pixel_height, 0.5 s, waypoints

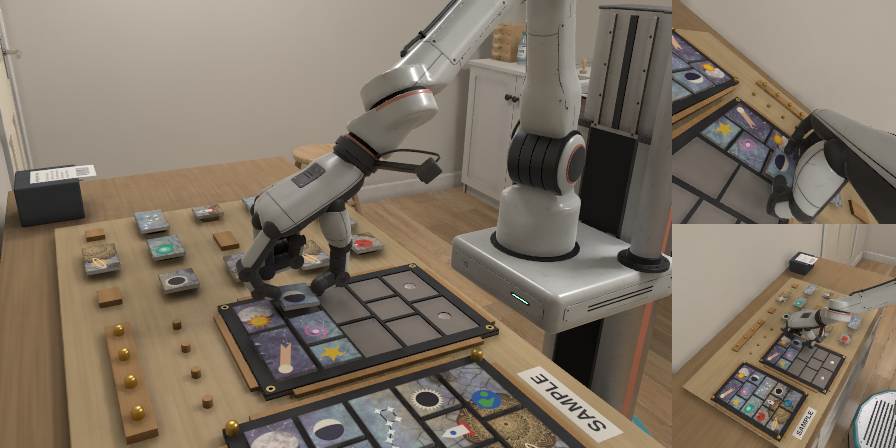R -58 408 714, -10 99 0, -91 -9 -41, 25, tips 23 33 155, 24 96 156, 9 63 93, -14 60 82, -31 58 75. Base. Camera 442, 0 39 92, 100 0 0

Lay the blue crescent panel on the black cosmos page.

R293303025499499501484t500503499i501496499m500500500r500500500l501500501 B500500500
